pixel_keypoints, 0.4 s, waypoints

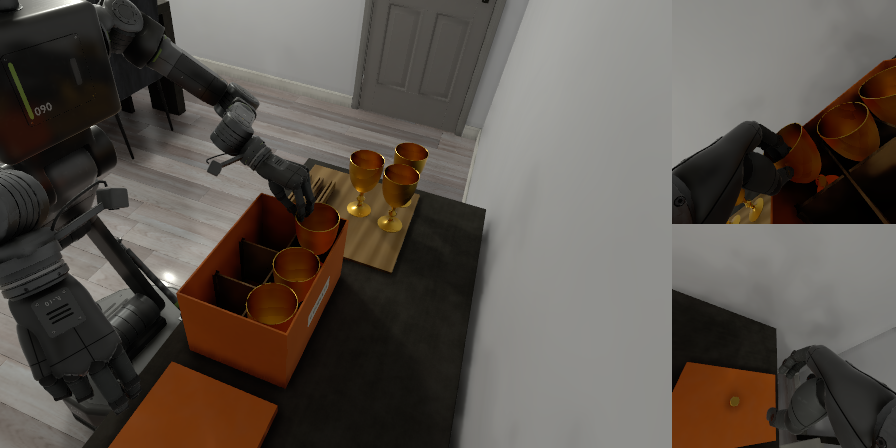R -265 177 503, -9 74 67, 70 52 -48, 52, tips 15 14 124, 24 80 125, 6 80 125, -10 40 66, -22 39 60. L -78 -23 939, 30 81 51, -85 -1 52, 0, tips 15 -39 123, 26 -52 124, 7 -53 126, -10 -43 57, -21 -39 54. Base. Camera 826, 9 -74 -67

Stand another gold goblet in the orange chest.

R244632499261690502290758498t500500500i500499500m500500500r500500500l501500500 L444432526459500524466500524t506463479i493516491m498521487r500500499l501500500 B500500500
